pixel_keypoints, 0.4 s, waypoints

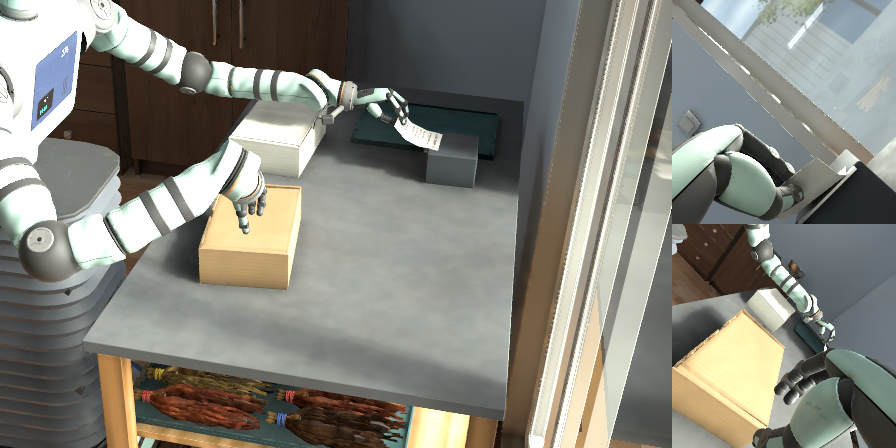R -145 -10 1574, 0 76 65, 24 -63 74, 36, tips 13 15 104, 18 63 105, 3 63 105. L 144 -228 2070, 69 67 27, -70 55 45, 0, tips 13 -33 103, 17 -42 105, 3 -45 104. Base. Camera 982, 4 -86 -51

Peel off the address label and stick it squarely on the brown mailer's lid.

R410405500409505501418476499t500500500i500500500m500501500 L509252489542315489549307489t501494497i499505497m500501499 B500500500
